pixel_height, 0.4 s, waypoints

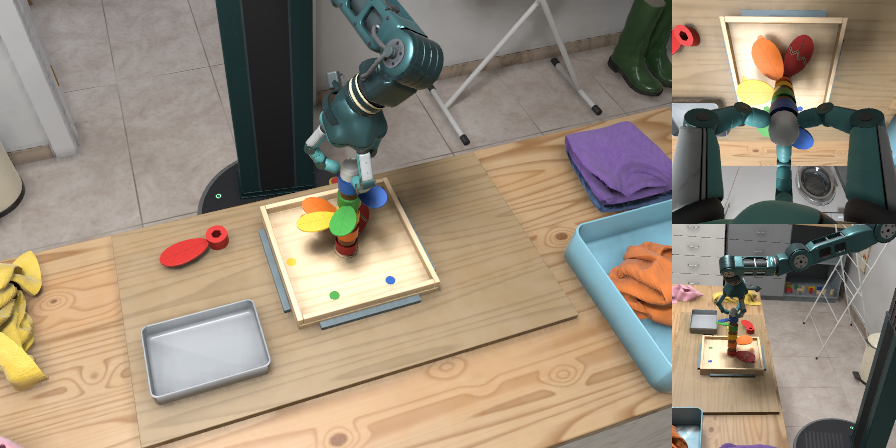R 42 734 681, 1 100 0, 98 -1 -19, 34, tips 0 -26 137, 22 13 137, -22 13 137. Camera 966, 2 78 62, 100 -3 0

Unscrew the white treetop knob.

R350173232500487500480t500504500i495498500m505497500
